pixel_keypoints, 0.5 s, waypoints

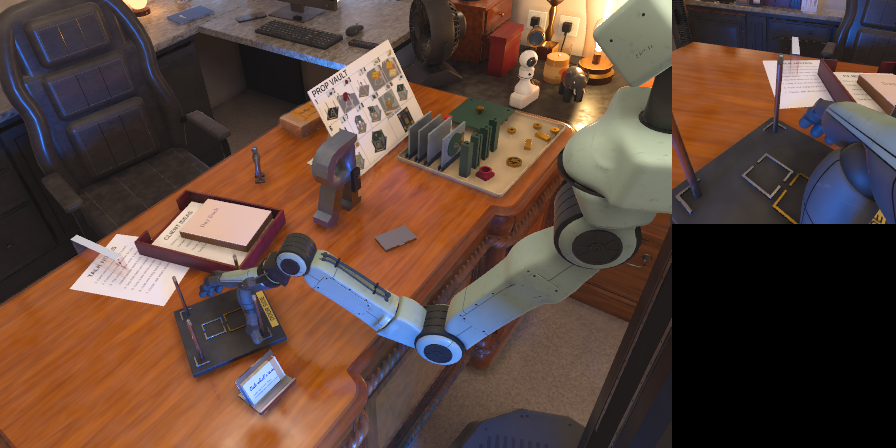R -243 220 1226, -28 91 32, -69 -42 59, 115, tips 19 -44 126, 27 155 126, 5 156 127, -17 156 122. Base. Camera 983, -8 -76 -65

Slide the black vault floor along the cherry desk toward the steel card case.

R429561515430653512398606513t495493493m500500500r495503497 B500500500
